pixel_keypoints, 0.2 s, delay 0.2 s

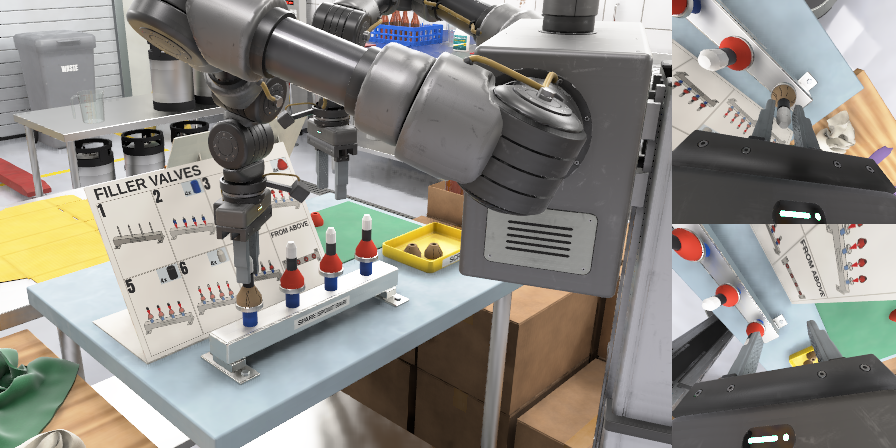R -8 -68 1289, 0 93 37, -46 -33 82, 62. L -138 73 1086, 0 93 36, -26 35 -90, 25. Base. Camera 615, 0 -93 -36

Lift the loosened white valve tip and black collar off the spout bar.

R495349500 L408463501397575512425567491 B500500500
